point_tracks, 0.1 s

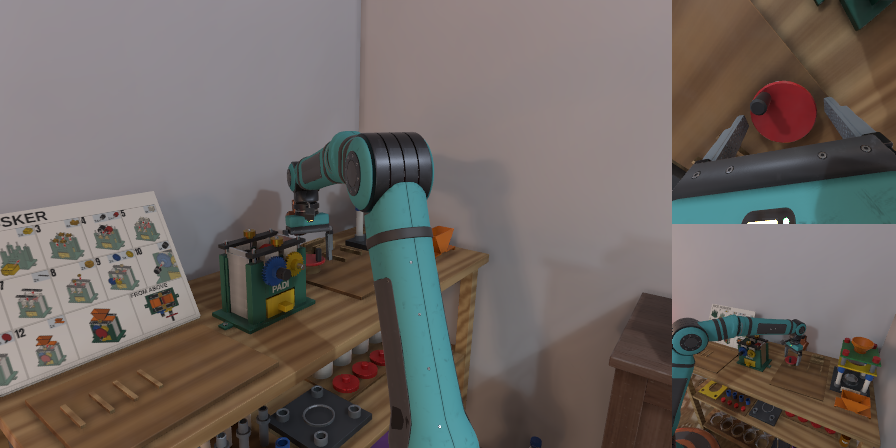R -74 94 1275, 4 99 15, -93 9 -37, 106. Base. Camera 464, 0 -97 -26
0: (306.0, 213.9, 1.257)
1: (329.6, 254.3, 1.298)
2: (286.2, 259.9, 1.252)
base: (0.000, 0.000, 0.000)

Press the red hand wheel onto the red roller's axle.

0: (305.9, 214.0, 1.257)
1: (329.5, 254.5, 1.298)
2: (286.1, 260.1, 1.252)
